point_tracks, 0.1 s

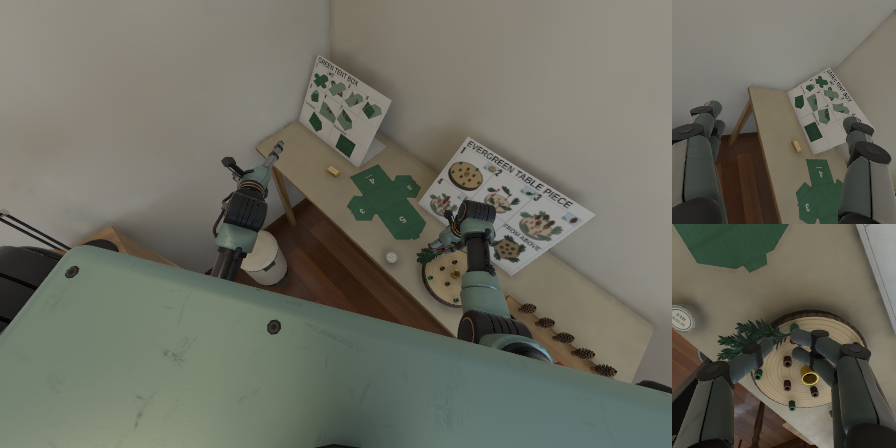R 360 85 847, 0 46 89, 99 -15 8, 19, tips 0 -20 146, 12 15 143, -12 16 145. L -211 -172 679, -12 -64 76, 83 -49 -28, 126, tips 0 75 145, 12 -74 147, -12 -74 147. Base. Camera 874, 0 -46 -89
0: (455.4, 232.9, 0.741)
1: (434.8, 248.7, 0.846)
2: (445.6, 246.9, 0.849)
3: (0.000, -0.020, 0.146)
4: (0.012, 0.015, 0.143)
5: (-0.012, 0.016, 0.145)
10: (252.3, 182.9, 0.588)
11: (278.4, 144.9, 0.659)
12: (238.9, 174.6, 0.700)
13: (0.000, 0.075, 0.145)
14: (0.012, -0.074, 0.147)
15: (-0.012, -0.074, 0.147)
base: (0.000, 0.000, 0.000)

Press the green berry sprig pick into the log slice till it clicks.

0: (452.6, 235.2, 0.754)
1: (430.9, 251.2, 0.857)
2: (443.8, 249.1, 0.862)
4: (0.012, 0.026, 0.151)
5: (-0.012, 0.023, 0.148)
10: (253.1, 182.1, 0.590)
11: (279.1, 144.5, 0.661)
12: (239.6, 174.1, 0.701)
